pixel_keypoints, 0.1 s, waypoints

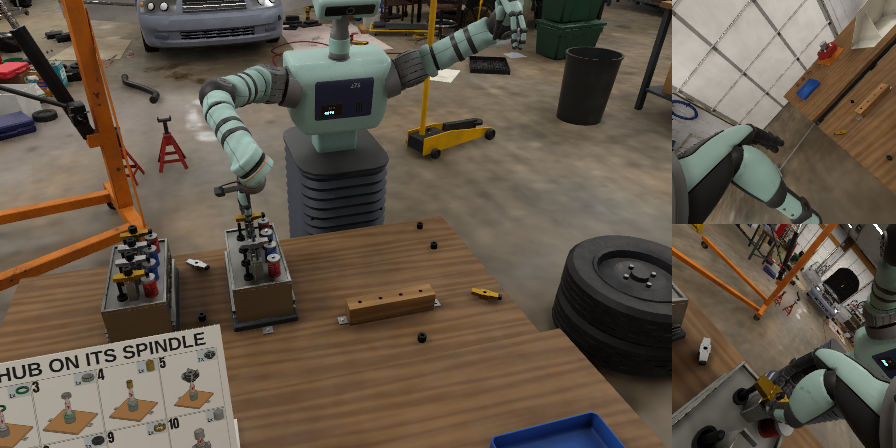R -219 -24 1271, 0 84 54, -29 -51 81, 17, tips 13 24 104, 20 53 105, 5 53 105. L 422 -456 1279, 1 85 53, -27 -51 82, 81, tips 13 10 103, 18 -89 104, 3 -90 105. Base. Camera 834, -1 -85 -53

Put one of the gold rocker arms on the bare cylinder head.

R406421502412489506411482497t502518494i499493498m500492497 L676149500657219500679232500 B500500499
